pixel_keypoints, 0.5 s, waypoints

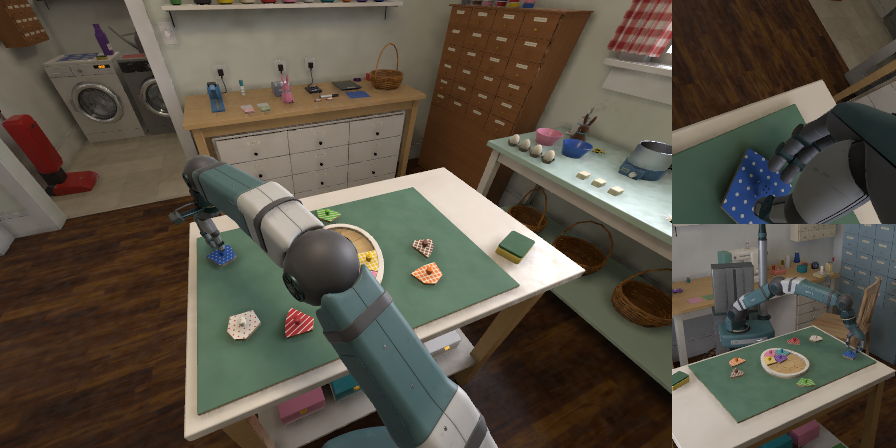R -315 54 726, 20 85 48, -68 -24 70, 24, tips 16 27 125, 24 67 125, 7 66 125. Base. Camera 574, 0 -75 -66

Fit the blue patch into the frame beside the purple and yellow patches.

R365478518386538523382533510t500507500i500493500m500493500 B500500500
